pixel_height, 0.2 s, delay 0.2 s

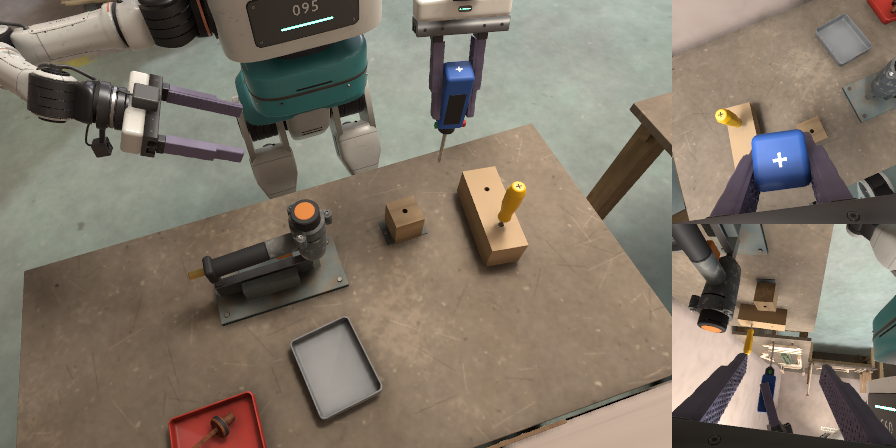R -202 564 513, 87 47 12, -13 0 99, 88. L 154 547 526, 1 91 -41, -100 0 -4, 42. Camera 854, -5 86 50, 100 6 0

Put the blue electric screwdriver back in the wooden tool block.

R234131289500500500500 L483108276501486500490
